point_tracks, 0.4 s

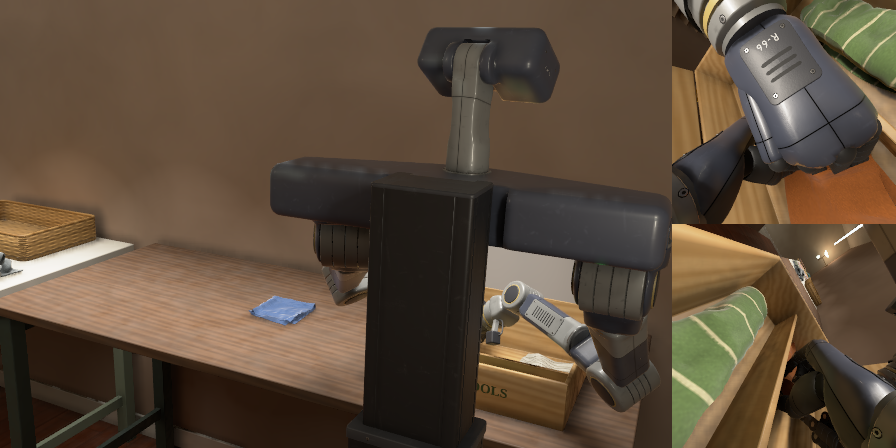R 270 302 1605, -7 82 57, -89 -30 33, 13, tips 13 26 124, 15 66 125, 7 43 74, -10 40 66, -22 39 60. L 313 289 1666, -24 85 48, -86 -42 31, 0, tips 16 -35 126, 18 -51 126, 6 -45 63, -10 -43 56, -22 -42 51. Base. Camera 1538, 2 -97 -25
0: (461.0, 315.5, 1.537)
1: (459.1, 356.8, 1.600)
2: (445.3, 351.5, 1.611)
3: (0.013, 0.026, 0.124)
4: (0.015, 0.066, 0.125)
5: (0.007, 0.043, 0.074)
6: (-0.010, 0.040, 0.066)
7: (-0.022, 0.039, 0.060)
10: (482.9, 304.3, 1.609)
11: (462.0, 342.0, 1.669)
12: (469.6, 345.9, 1.663)
13: (0.016, -0.035, 0.126)
14: (0.018, -0.051, 0.126)
15: (0.006, -0.045, 0.063)
16: (-0.010, -0.043, 0.056)
17: (-0.022, -0.042, 0.051)
base: (0.000, 0.000, 0.000)

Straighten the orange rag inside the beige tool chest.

0: (457.6, 316.9, 1.540)
1: (452.9, 356.9, 1.606)
2: (443.3, 353.1, 1.613)
3: (0.015, 0.033, 0.124)
4: (0.015, 0.058, 0.125)
6: (-0.010, 0.041, 0.066)
7: (-0.021, 0.039, 0.060)
10: (482.6, 304.6, 1.610)
11: (461.7, 342.2, 1.671)
12: (469.4, 346.2, 1.664)
13: (0.017, -0.058, 0.117)
14: (0.020, -0.032, 0.118)
16: (-0.010, -0.044, 0.056)
17: (-0.021, -0.041, 0.052)
